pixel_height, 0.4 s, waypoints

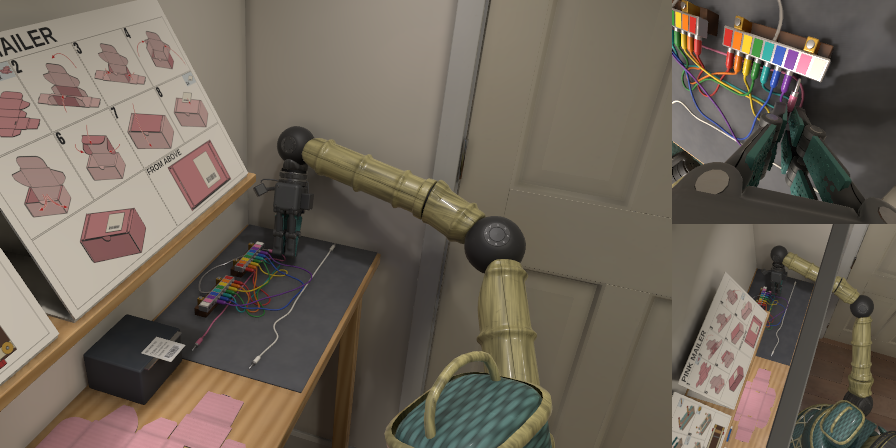R -73 725 1197, -6 92 -37, 27 38 88, 6. Base. Camera 763, 3 48 88, 100 -6 0

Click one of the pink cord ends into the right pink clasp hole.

R280246038500500500494 B500500500
